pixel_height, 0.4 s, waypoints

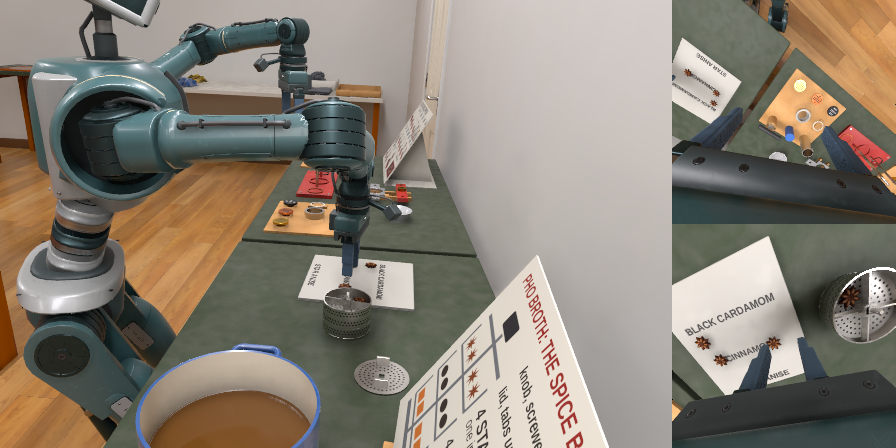R 49 455 959, 0 100 -1, -27 -1 -96, 38. L -101 220 1297, 0 100 0, -32 0 95, 110. Base. Camera 531, 2 36 93, 100 -4 0

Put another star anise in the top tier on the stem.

R345272046501500500500 L291119310 B500500500
